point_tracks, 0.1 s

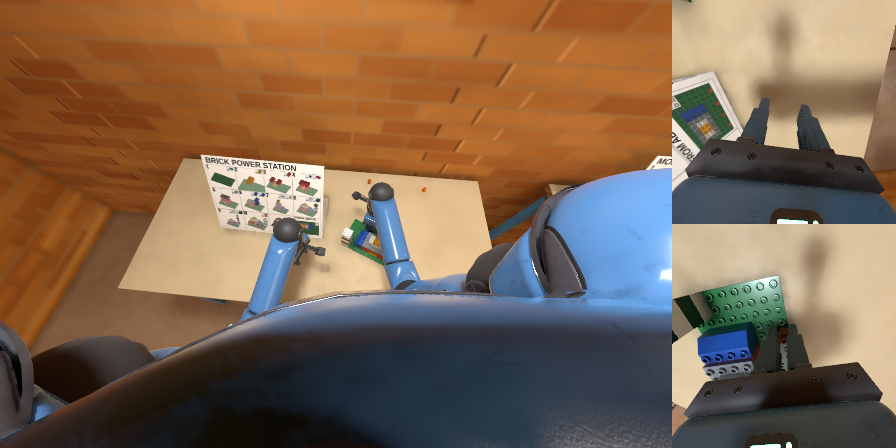R 140 4 902, -1 43 90, 48 -79 38, 14. L -130 116 805, 0 43 90, -48 79 -38, 40. Base. Camera 1582, 0 -44 -90
0: (374.7, 209.4, 0.794)
1: (368.0, 227.4, 0.896)
2: (371.5, 220.7, 0.909)
10: (293.5, 243.5, 0.697)
11: (294.4, 262.4, 0.794)
12: (303.4, 248.2, 0.817)
base: (0.000, 0.000, 0.000)

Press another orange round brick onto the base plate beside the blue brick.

0: (374.5, 210.1, 0.797)
1: (368.6, 226.5, 0.901)
2: (370.7, 222.6, 0.909)
10: (293.5, 243.5, 0.697)
11: (294.4, 262.4, 0.794)
12: (303.5, 248.1, 0.817)
